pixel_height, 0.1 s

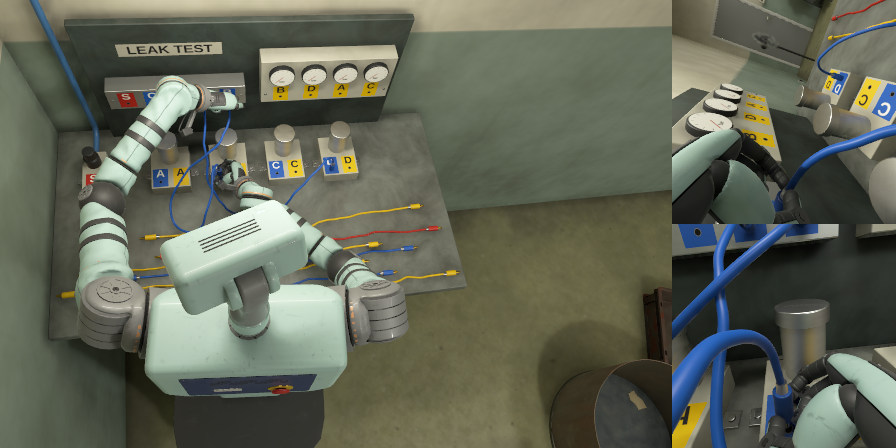R -154 1292 722, -75 64 16, 23 3 97, 0, tips 16 27 89, 17 48 90, 4 29 66. L -118 1134 834, 10 88 45, -97 19 -16, 0, tips 16 -28 90, 16 -44 92, 6 -38 53. Base. Camera 1340, 13 90 41, 99 -14 0

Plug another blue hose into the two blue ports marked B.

R216174045500500500500t500509497i501492496m500500500 L230107207500500500499t500488494i503512492m500500500 B500500500
